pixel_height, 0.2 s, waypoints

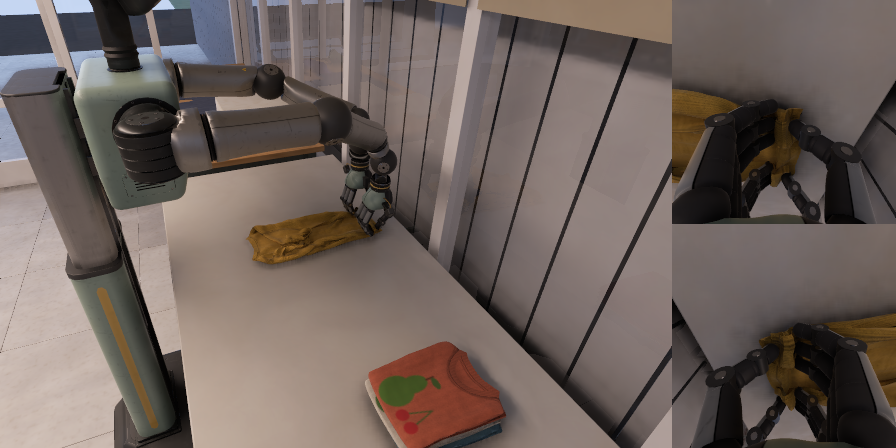R 125 733 1098, -6 100 7, -92 -3 -39, 16, tips 0 -15 141, 23 19 145, 0 19 145, -23 18 145. L 82 732 1200, 0 100 -9, 91 4 41, 15, tips 0 14 142, 23 -16 145, 0 -18 145, -23 -17 145. Base. Camera 754, 0 55 83, 100 -1 0

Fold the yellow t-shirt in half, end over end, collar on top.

R372226018500500500484t500505500i500496500m500495500r500496500 L357209020500500500485t500495499i500504499m500505499r500505499 B500500500
